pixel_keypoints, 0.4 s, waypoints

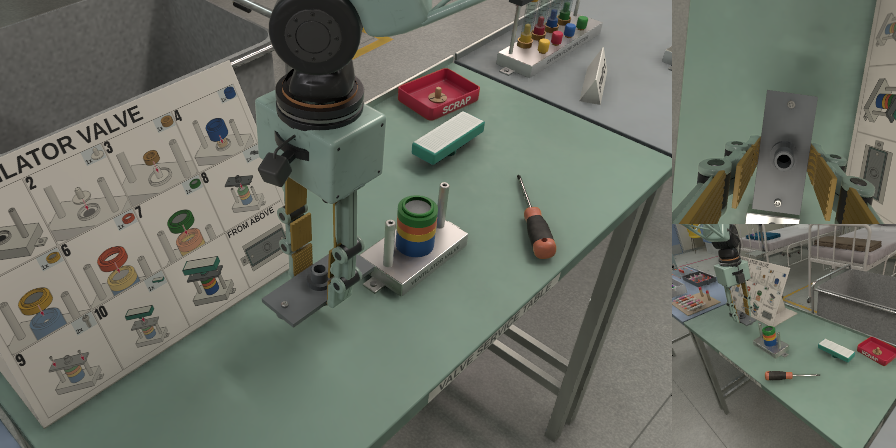R -20 60 897, -2 75 66, -70 -47 53, 57. Camera 736, 0 -75 -66

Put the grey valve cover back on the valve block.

R534360517550497519512460513
